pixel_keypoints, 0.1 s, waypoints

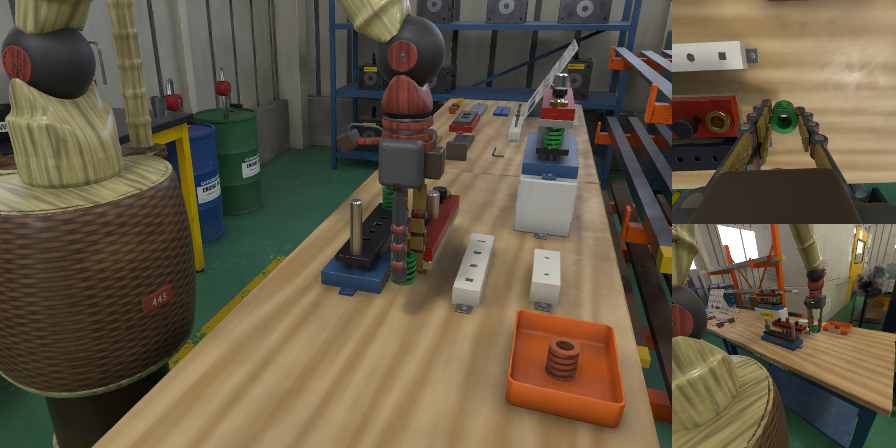R 94 52 741, 2 92 38, -35 37 -86, 33. Base. Camera 430, -1 -92 -39

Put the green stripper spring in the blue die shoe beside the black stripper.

R553357512555475506547491519 B500500500
